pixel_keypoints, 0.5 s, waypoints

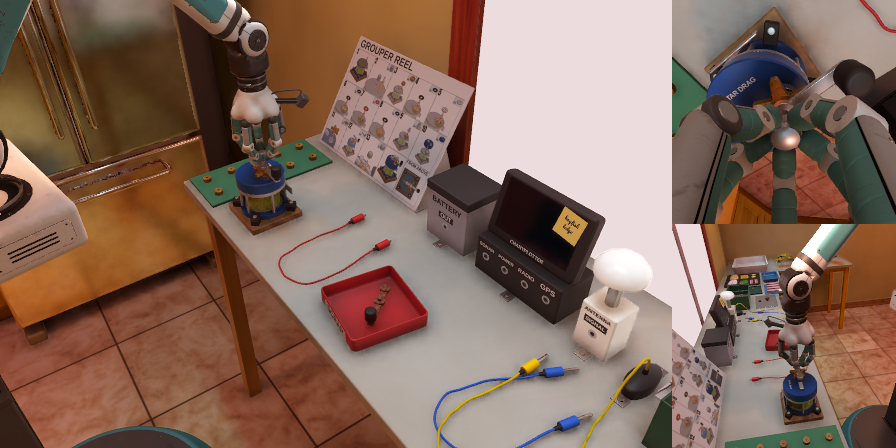R -159 -156 1265, 5 80 60, -85 35 -40, 18, tips 0 -16 146, 17 -5 146, 11 14 146, -10 14 146, -15 -5 146. Camera 810, -5 -80 -60

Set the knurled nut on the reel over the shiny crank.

R419319504430393501422398506t500517490i478506486m485481485r516482485l522507486
